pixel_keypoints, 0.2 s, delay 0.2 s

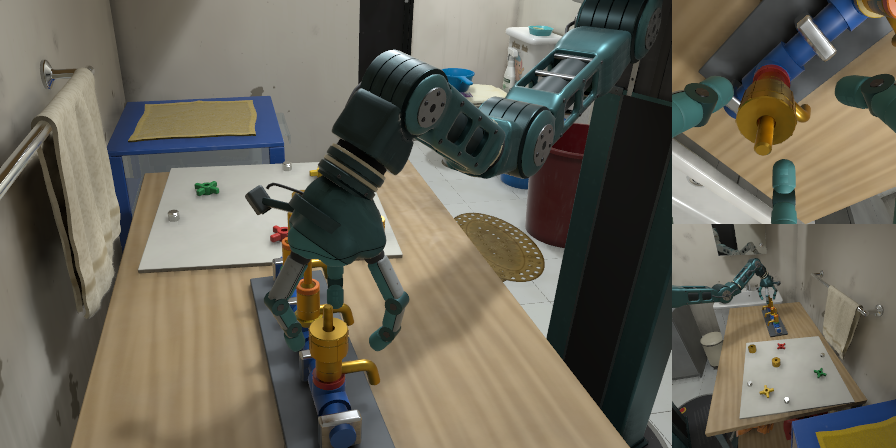R 0 102 629, -1 89 46, 85 -23 46, 77, tips 0 -46 152, 40 23 153, -41 23 152. Base. Camera 504, 0 -89 -46

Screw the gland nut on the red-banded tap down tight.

R513476539475645539546606533t500500500i500500500m500500500 B500500500
